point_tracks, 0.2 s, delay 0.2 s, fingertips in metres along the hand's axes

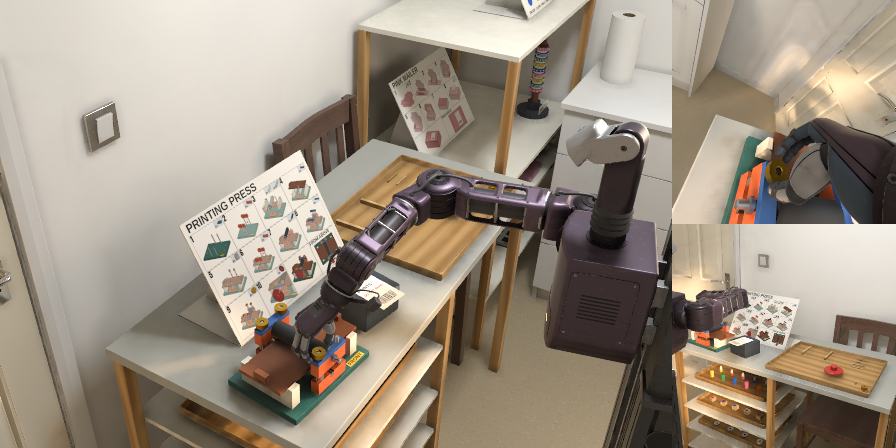R -39 253 1499, 0 84 54, -86 27 -43, 29, tips 8 16 104, 20 58 105, 5 57 105, -9 34 55, -18 33 50. Base. Camera 1153, 0 -84 -55
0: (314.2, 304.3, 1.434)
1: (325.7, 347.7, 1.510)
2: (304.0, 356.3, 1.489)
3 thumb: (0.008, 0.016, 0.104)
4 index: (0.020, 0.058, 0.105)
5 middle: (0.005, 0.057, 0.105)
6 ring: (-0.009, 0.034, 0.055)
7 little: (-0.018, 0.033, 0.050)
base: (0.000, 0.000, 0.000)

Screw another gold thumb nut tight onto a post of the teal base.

0: (318.1, 297.4, 1.451)
1: (327.8, 340.9, 1.526)
2: (309.0, 348.9, 1.506)
3 thumb: (0.013, 0.021, 0.105)
4 index: (0.020, 0.057, 0.105)
5 middle: (0.005, 0.058, 0.104)
base: (0.000, 0.000, 0.001)
